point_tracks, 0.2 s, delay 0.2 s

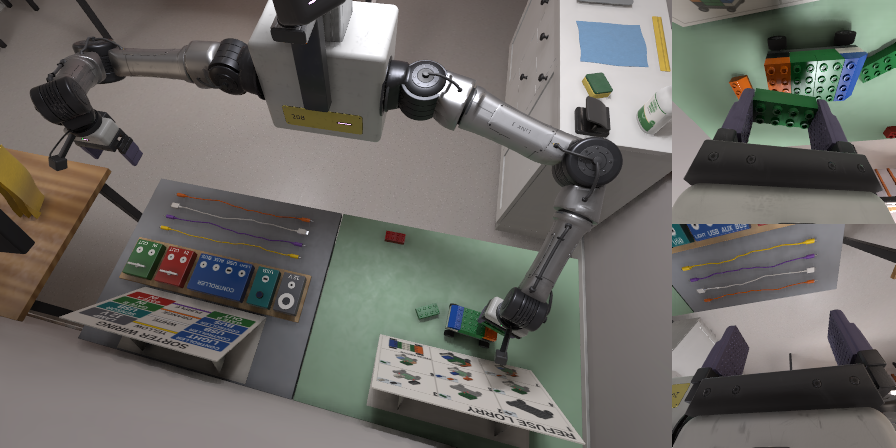R -526 -169 867, 7 42 90, -97 -18 16, 94. L 415 256 937, 7 42 90, -84 -47 28, 62. Camera 1110, -7 -42 -90
0: (79.8, 117.9, 0.759)
1: (136.1, 156.0, 0.858)
2: (94.4, 148.7, 0.876)
10: (513.1, 312.9, 0.828)
11: (480.5, 313.6, 0.948)
12: (511.2, 331.0, 0.925)

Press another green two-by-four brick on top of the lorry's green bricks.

0: (79.7, 117.8, 0.758)
1: (136.0, 156.0, 0.858)
2: (94.3, 148.7, 0.876)
10: (493.6, 314.5, 0.831)
11: (464.4, 319.3, 0.947)
12: (493.0, 327.9, 0.933)
